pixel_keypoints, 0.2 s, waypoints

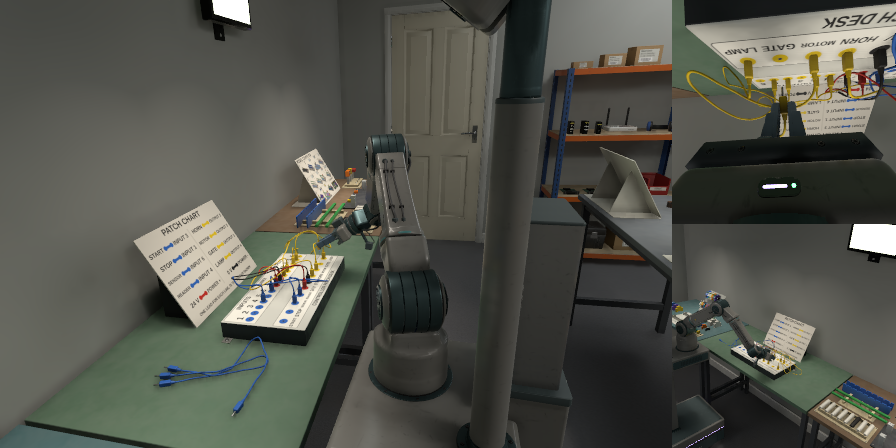R -50 66 1390, -80 47 37, -23 33 -91, 11. Base. Camera 639, -5 -95 -32

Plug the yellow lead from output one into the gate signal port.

R513513506486535502484539510 B500500500
